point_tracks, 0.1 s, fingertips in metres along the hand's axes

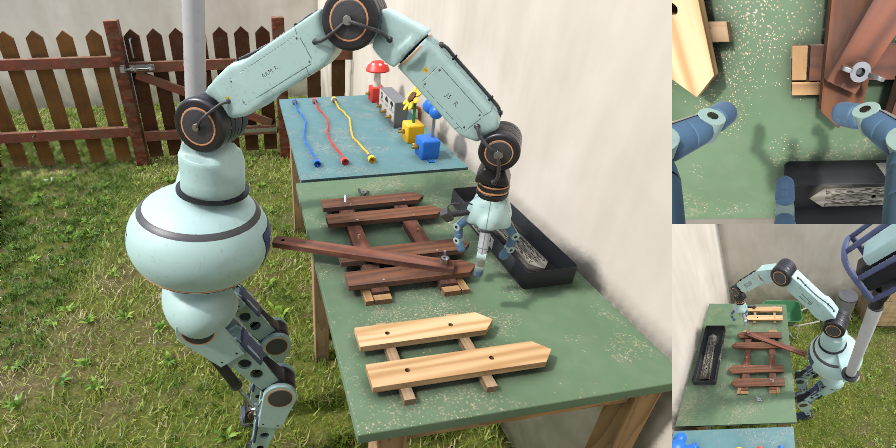R 308 69 980, 3 85 53, 35 -51 79, 84, tips 0 -50 147, 43 25 146, -42 25 147. Base. Camera 673, 0 -86 -51
0: (488.7, 206.7, 0.916)
1: (477.8, 270.0, 0.939)
2: (482.6, 242.5, 1.021)
3 thumb: (0.000, -0.050, 0.147)
4 index: (0.043, 0.025, 0.146)
5 middle: (-0.042, 0.025, 0.147)
base: (0.000, 0.000, 0.000)

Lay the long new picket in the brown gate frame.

0: (482.3, 219.9, 0.875)
1: (475.0, 286.8, 0.894)
2: (471.5, 255.9, 0.981)
4 index: (0.043, 0.026, 0.147)
5 middle: (-0.043, 0.026, 0.146)
